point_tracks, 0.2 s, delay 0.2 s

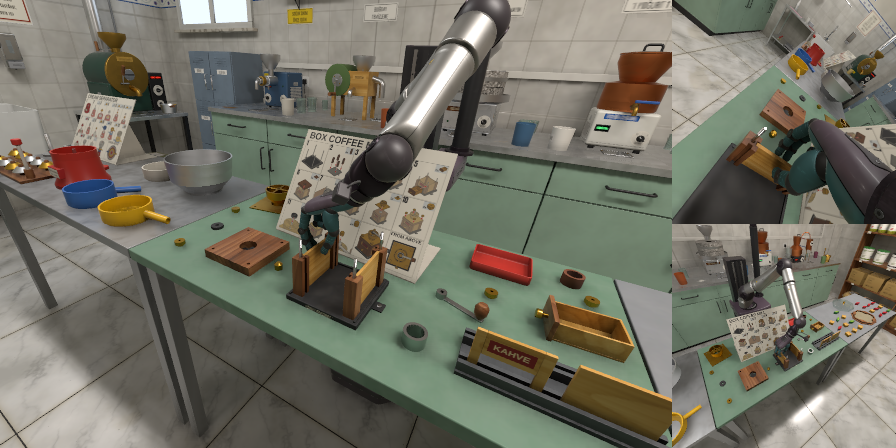R -37 45 635, -9 88 47, -86 -31 41, 16, tips 15 31 124, 24 62 125, 7 62 126, -10 40 66, -21 38 59. Base. Camera 419, 4 -89 -45
0: (321.1, 190.8, 0.579)
1: (324.3, 247.6, 0.628)
2: (309.9, 241.7, 0.643)
3: (0.015, 0.031, 0.124)
4: (0.024, 0.062, 0.125)
5: (0.007, 0.062, 0.126)
6: (-0.010, 0.040, 0.066)
7: (-0.021, 0.038, 0.059)
base: (0.000, 0.000, 0.000)

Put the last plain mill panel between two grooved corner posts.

0: (322.0, 150.4, 0.546)
1: (325.4, 213.7, 0.595)
2: (310.0, 208.2, 0.610)
3: (0.015, 0.030, 0.124)
